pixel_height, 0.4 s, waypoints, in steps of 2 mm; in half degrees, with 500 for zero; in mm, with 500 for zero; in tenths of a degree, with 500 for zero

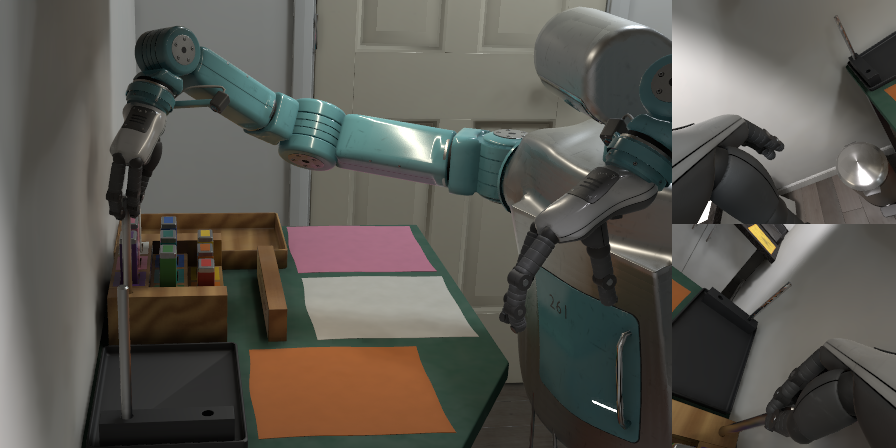R -257 421 1265, -15 99 2, -21 -1 -98, 0, tips 13 36 125, 20 44 122, 5 56 126. L 230 373 882, 0 100 0, 88 0 47, 96, tips 15 12 123, 21 -106 124, 4 -106 125. Base. Camera 1416, 1 32 95, 100 -4 0

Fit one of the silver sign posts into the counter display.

R129206499500500500500t501520493i500496498m500486493 L561303522
